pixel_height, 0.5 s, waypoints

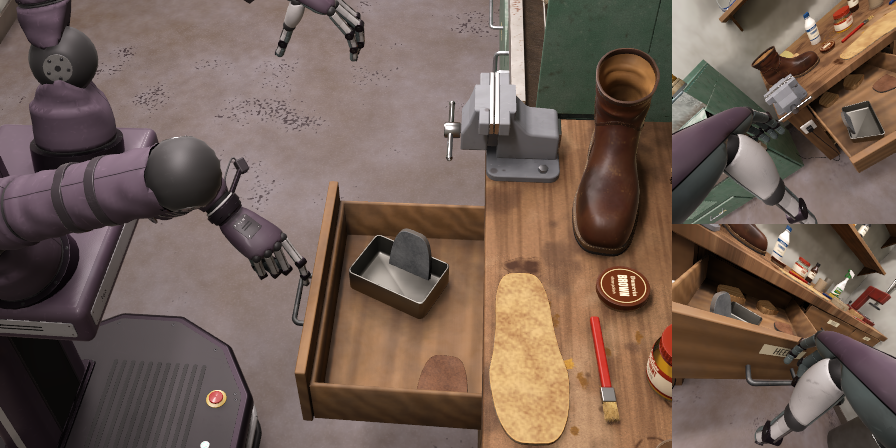R -185 1229 1048, 21 98 -3, 78 -18 -61, 66, tips 15 -15 140, 15 98 141, 7 35 80, -9 32 70, -22 32 62. L -101 949 1315, 0 100 0, -99 0 12, 114, tips 15 24 137, 21 -109 141, 4 -109 140, -13 -110 136, -28 -111 118. Camera 1322, -5 73 68, 100 7 0

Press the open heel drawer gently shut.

R281269092500500500501t500500500i500500500m500500499r500500500l500500500 L316051374500500500500
